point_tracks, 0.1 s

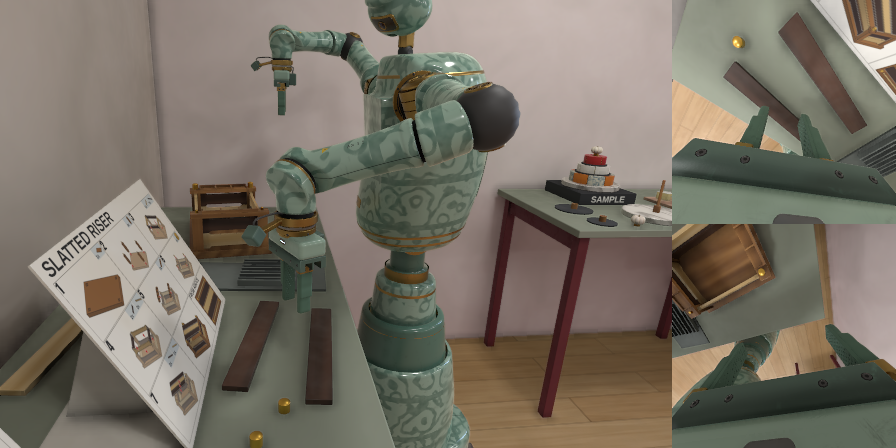R -174 -369 1491, -3 95 31, -8 -32 94, 110. L -68 126 778, -3 95 31, -55 -28 79, 42. Base. Camera 485, 4 -95 -31
0: (280.9, 69.8, 1.453)
1: (280.5, 110.6, 1.429)
2: (281.6, 107.3, 1.552)
10: (295.1, 230.3, 0.741)
11: (286.3, 290.3, 0.803)
12: (304.0, 305.2, 0.754)
base: (0.000, 0.000, 0.000)

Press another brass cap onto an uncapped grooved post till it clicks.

10: (291.8, 245.7, 0.709)
11: (285.5, 306.5, 0.773)
12: (297.7, 324.8, 0.718)
